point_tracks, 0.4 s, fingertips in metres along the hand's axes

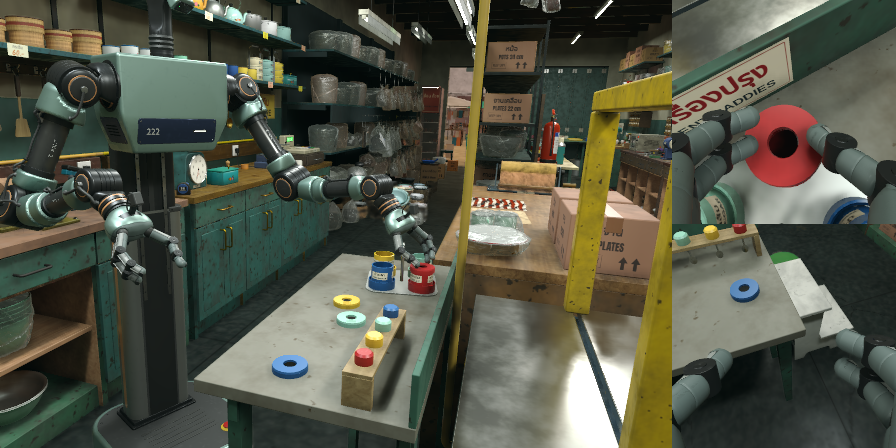R -336 82 918, 65 69 -33, -58 17 -80, 74, tips 0 -46 146, 12 45 146, -12 45 147. L 226 93 1275, 48 83 -27, -77 26 -59, 34, tips 0 25 145, 12 -25 146, -12 -26 146. Base. Camera 461, 3 -97 -23
0: (125.7, 222.5, 0.957)
1: (178.7, 260.2, 0.955)
2: (135.3, 272.3, 0.880)
3 thumb: (0.000, -0.046, 0.146)
4 index: (0.012, 0.045, 0.146)
5 middle: (-0.012, 0.045, 0.147)
10: (397.3, 220.5, 1.307)
11: (414.1, 261.5, 1.260)
12: (427.5, 255.4, 1.291)
13 thumb: (0.000, 0.025, 0.145)
14 index: (0.012, -0.025, 0.146)
15 middle: (-0.012, -0.026, 0.146)
base: (0.000, 0.000, 0.000)

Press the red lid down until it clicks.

0: (126.6, 222.4, 0.956)
1: (179.6, 260.1, 0.955)
2: (136.2, 272.1, 0.880)
3 thumb: (0.000, -0.047, 0.146)
10: (398.6, 217.9, 1.306)
11: (414.3, 259.3, 1.258)
12: (428.5, 253.2, 1.292)
13 thumb: (0.000, 0.029, 0.146)
14 index: (0.012, -0.026, 0.146)
15 middle: (-0.012, -0.023, 0.148)
